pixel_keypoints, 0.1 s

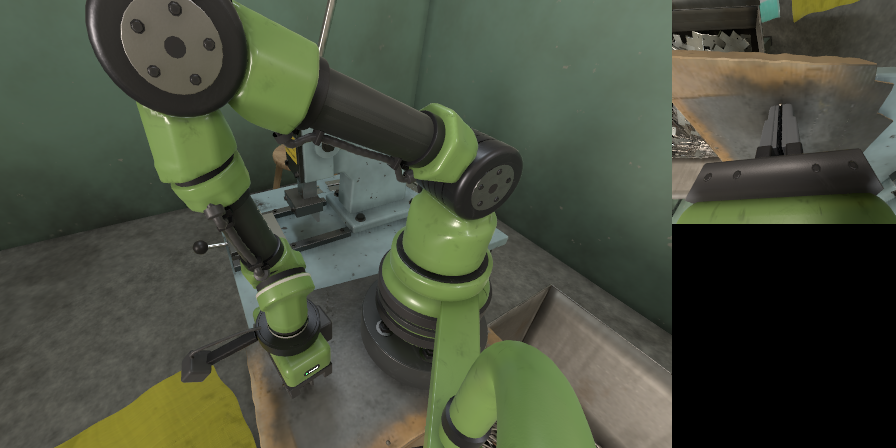R -52 196 400, 0 79 61, -56 -51 66, 2. Camera 420, 0 -79 -61

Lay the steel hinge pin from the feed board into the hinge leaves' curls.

R443593506456692507451675502
